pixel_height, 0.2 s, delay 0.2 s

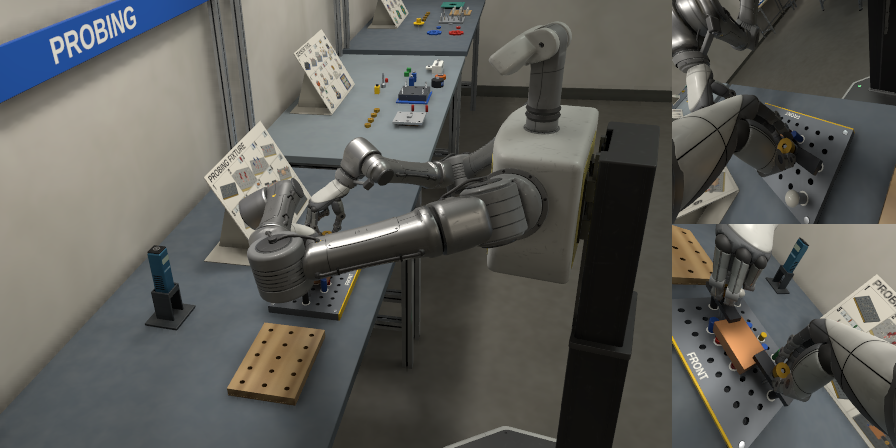R -72 901 1578, 1 100 -1, -98 0 -21, 19, tips 16 33 134, 26 68 135, 7 68 135, -11 47 60. L -120 901 1402, -1 100 0, -74 -1 -67, 19, tips 16 -33 134, 26 -69 135, 7 -69 134, -11 -47 60. Base. Camera 1000, -3 48 87, 100 5 0

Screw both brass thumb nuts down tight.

R326233099501579500502t500499500i500500500m500501500r500499500 L306269098500580499502t500501500i500499500m500499500r500501500 B500500500
